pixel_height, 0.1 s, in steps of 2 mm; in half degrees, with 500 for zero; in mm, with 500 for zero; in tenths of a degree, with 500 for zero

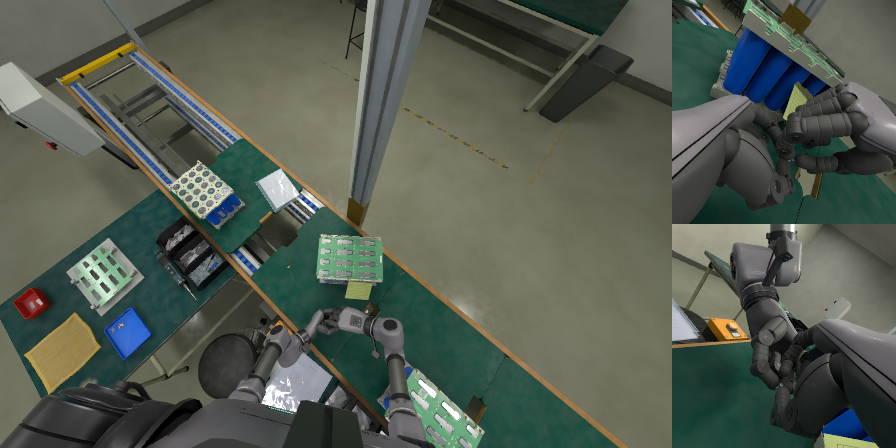R 11 944 -32, -36 92 14, -90 -38 21, 4, tips 16 33 108, 22 60 110, 5 44 74, -11 40 66, -27 38 60. L 15 953 -35, 94 34 -4, 2 -17 -99, 0, tips 15 -39 109, 21 -50 110, 5 -45 64, -12 -42 58, -28 -40 52. Base. Camera 1829, 0 93 36, 100 0 0

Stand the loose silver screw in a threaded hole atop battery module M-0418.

R338319441500500500499t500499500i500500500m500500500r500500500l500500500 L339320438500500500501t501496498i500504497m500500500r500501501l500500500 B500500500
